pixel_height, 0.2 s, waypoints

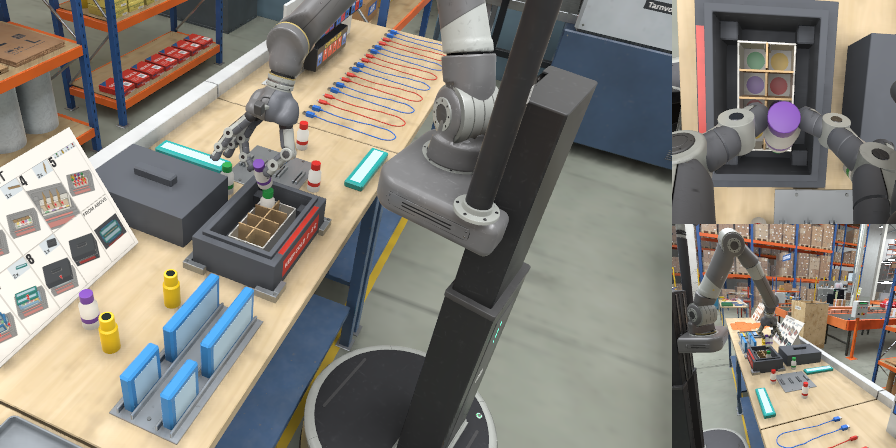R -85 747 1146, -17 93 -32, -92 -3 39, 20, tips 0 -24 175, 30 95 176, 0 19 177, -30 95 176. Base. Camera 965, 7 61 79, 99 -12 0

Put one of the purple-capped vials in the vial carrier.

R259164216490500505485t500507497m500488496r500500500 B500500500
